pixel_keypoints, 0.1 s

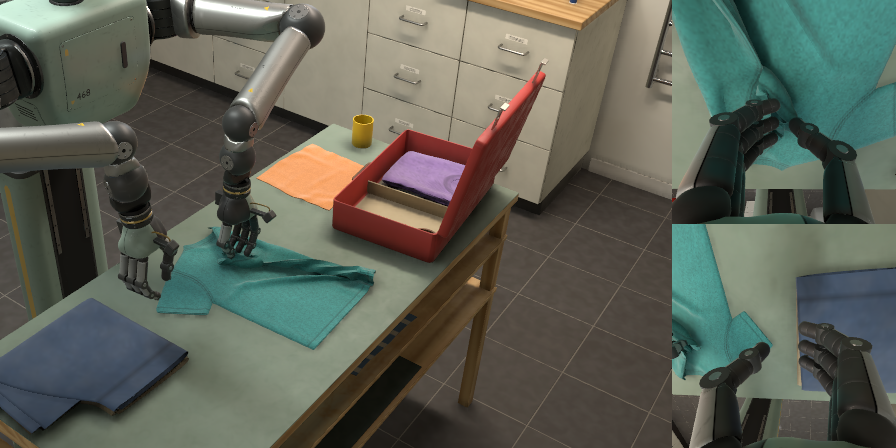R -348 111 1625, 11 81 58, -56 53 -64, 33, tips 0 -26 145, 23 25 146, 0 24 146, -23 25 147. L -226 56 1882, -9 84 53, -52 42 -75, 10, tips 0 15 145, 23 -14 146, 0 -13 147, -23 -13 146. Base. Camera 1190, 5 -82 -58

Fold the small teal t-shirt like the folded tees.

R317510510338572509322593511t500502500i500500500m500500500r500500500 L398472500393545500403534502t500503500i500497500m500497500r500498500 B500500500
